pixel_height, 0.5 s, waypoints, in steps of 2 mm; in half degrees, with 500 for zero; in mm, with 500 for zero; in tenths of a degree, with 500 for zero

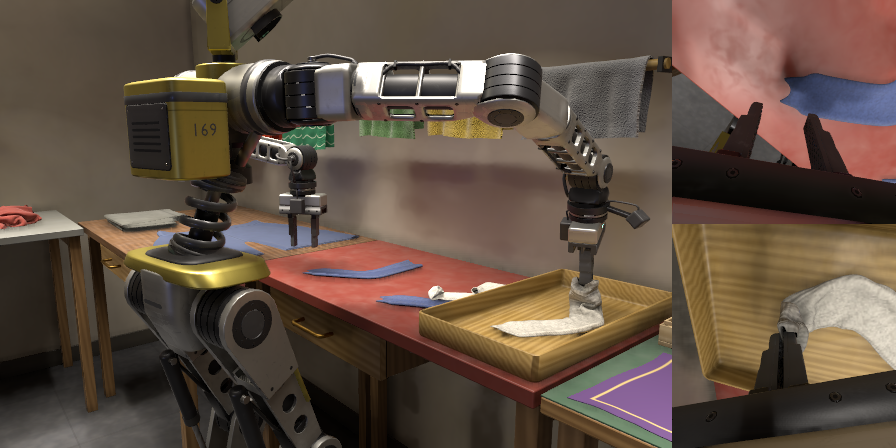R 468 292 985, 12 98 18, -53 22 -82, 2. L -85 288 1322, 0 100 0, 94 0 -35, 45. Base. Camera 1130, 0 18 98, 100 2 0

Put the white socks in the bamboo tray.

R583283407495493502501 L303241421 B500500500
